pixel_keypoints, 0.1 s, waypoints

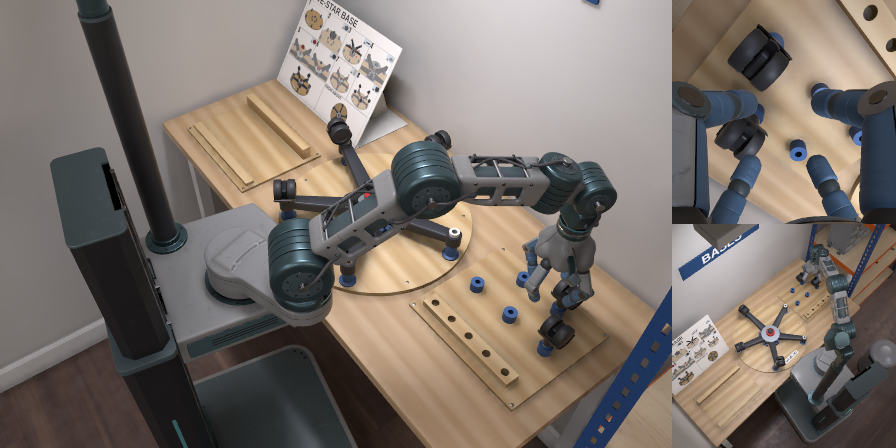R 425 119 1239, 1 68 73, -57 -60 56, 68, tips 0 -43 158, 44 0 158, 0 44 157, -44 0 158. Base. Camera 1130, -1 -68 -73

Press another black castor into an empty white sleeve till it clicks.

R736550488739632487702585491i500500500m500500500r500500500 B500500500
